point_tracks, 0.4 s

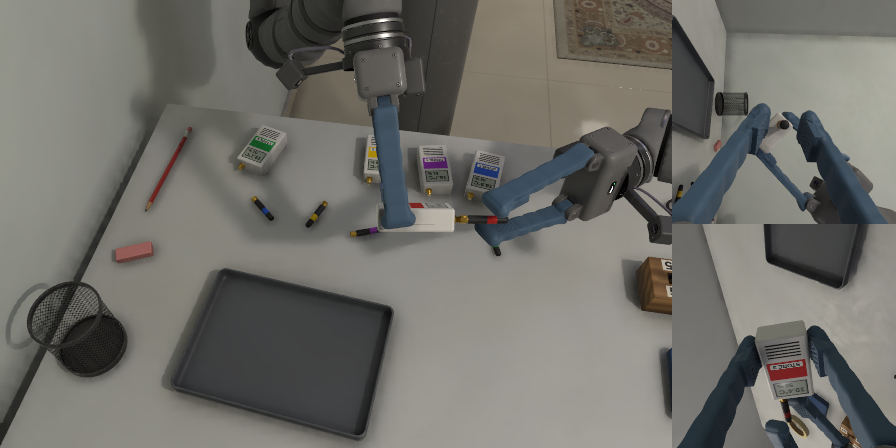R 64 -17 613, 14 97 18, 3 -19 98, 44. L 170 -8 601, -89 34 -31, -1 -69 -72, 27. Camera 680, -1 -57 -82
0: (379.9, 94.2, 0.591)
1: (396.4, 212.1, 0.581)
2: (392.3, 202.8, 0.644)
10: (581.6, 179.6, 0.638)
11: (500.3, 199.8, 0.583)
12: (491.8, 231.1, 0.618)

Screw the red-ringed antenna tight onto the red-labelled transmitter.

0: (379.8, 93.8, 0.591)
1: (396.1, 210.8, 0.586)
2: (392.8, 203.2, 0.638)
10: (604.9, 202.6, 0.612)
11: (503.0, 204.1, 0.583)
12: (495.1, 231.2, 0.614)
